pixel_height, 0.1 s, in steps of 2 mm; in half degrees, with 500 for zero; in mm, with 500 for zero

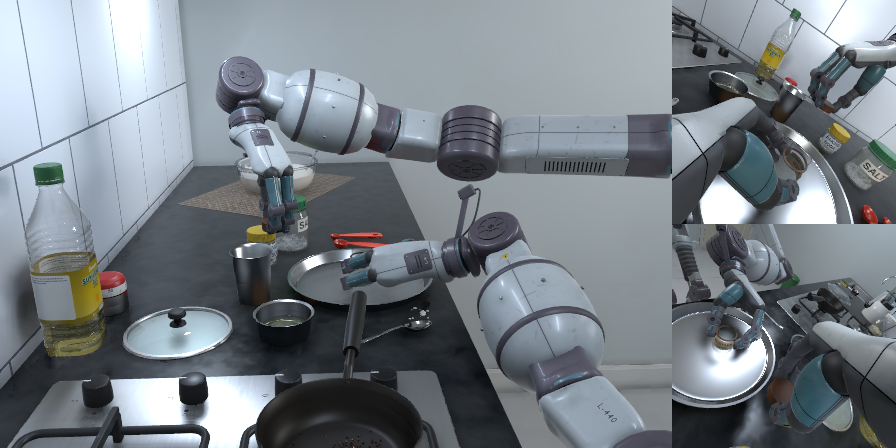R -118 337 1056, -2 100 0, 39 1 -92, 32, tips 21 30 153, 34 82 155, 9 82 154. L 42 423 1024, -46 45 76, 85 0 52, 36, tips 22 -28 153, 30 -85 154, 6 -85 154. Camera 1358, -1 31 95, 100 2 0

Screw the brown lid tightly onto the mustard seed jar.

R289218511499474498485t503526493i498486496m499489496 L363268468500500500485t501481496i500512497m500505498
